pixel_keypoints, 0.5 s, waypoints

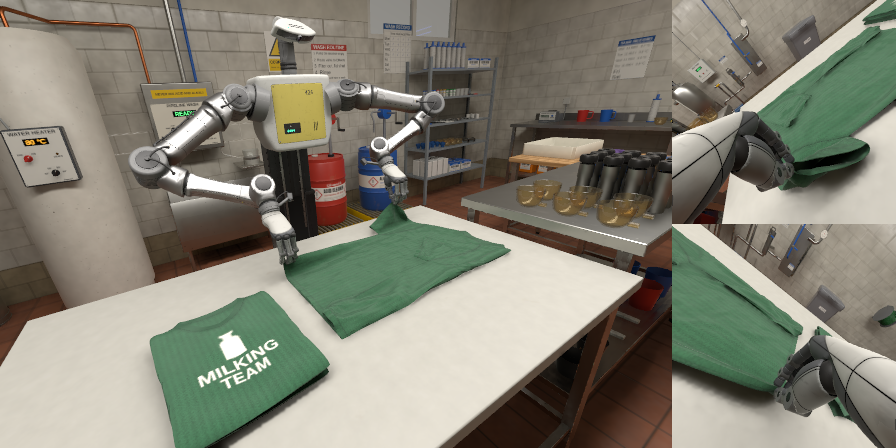R -145 104 926, 9 94 34, 51 25 -82, 0, tips 18 47 132, 25 62 135, 6 62 135, -11 58 131. L 239 -94 1216, 9 94 33, -51 -24 83, 0, tips 18 -47 132, 25 -61 135, 7 -57 134, -11 -56 131. Base. Camera 1308, -7 -93 -37

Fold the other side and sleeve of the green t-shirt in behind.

R450492469453545476456548476t500510497i498492497m500497499r500501500 L565407451564452457567454456t501489495i498510496m500502500r500501500 B500500500
